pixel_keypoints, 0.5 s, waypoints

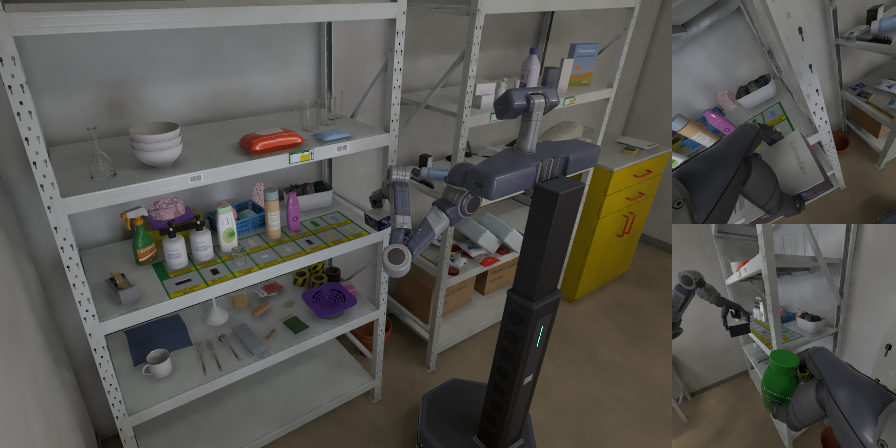R 564 -148 1946, -36 90 -22, -93 -33 16, 29, tips 15 26 124, 24 69 125, 6 70 125, -10 43 56, -22 42 51. L 193 -45 1751, 15 82 55, 54 40 -75, 76, tips 15 -2 124, 24 -94 125, 6 -93 126, -10 -42 60, -22 -40 55. Base. Camera 942, 0 -88 -47

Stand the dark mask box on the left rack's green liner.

R640410502635448502627444501t503523493i498487496m500490497r500500500l501500500 L547440501557486504543474498t500495500i500504501m500503500r500500500l501500499 B500528500
